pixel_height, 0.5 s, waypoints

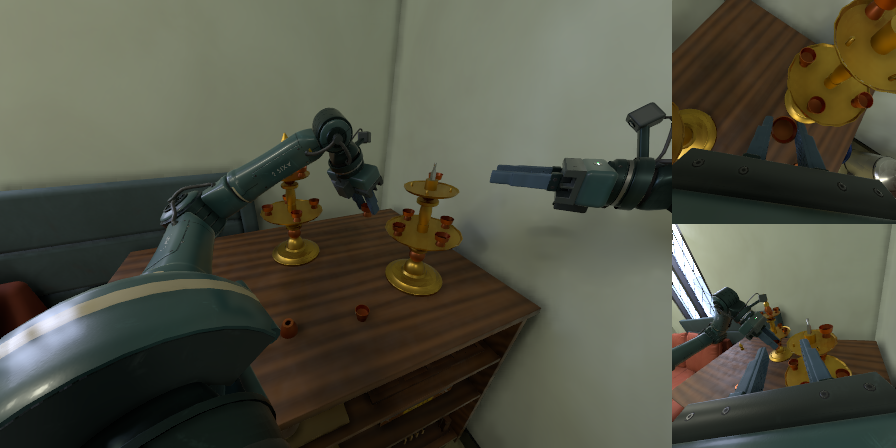R 289 102 386, -75 8 66, 66 0 75, 44. L 77 212 501, 40 85 35, 67 -1 -74, 31. Base. Head 49 27. Camera 443, 0 46 89, 100 0 0

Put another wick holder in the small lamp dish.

L394167326500544499469 B500500500
